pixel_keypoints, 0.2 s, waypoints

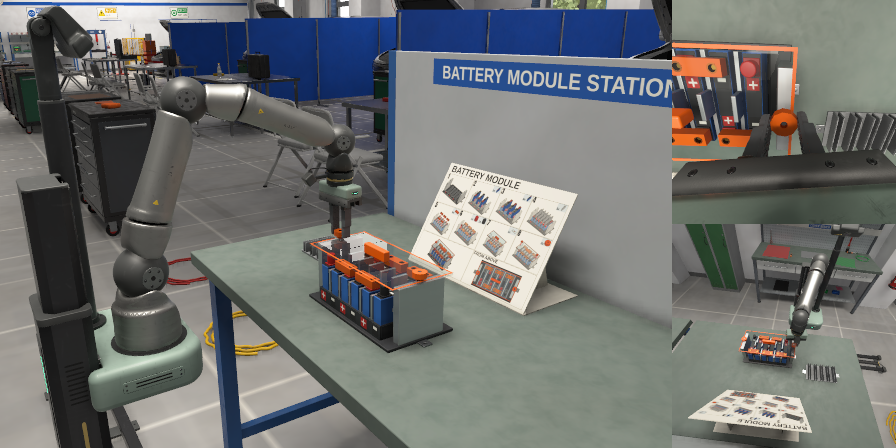R 11 17 1491, 2 95 31, -62 -23 75, 30. Base. Camera 634, -2 -95 -31

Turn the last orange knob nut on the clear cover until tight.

R503437500506509507501506493 B500500500
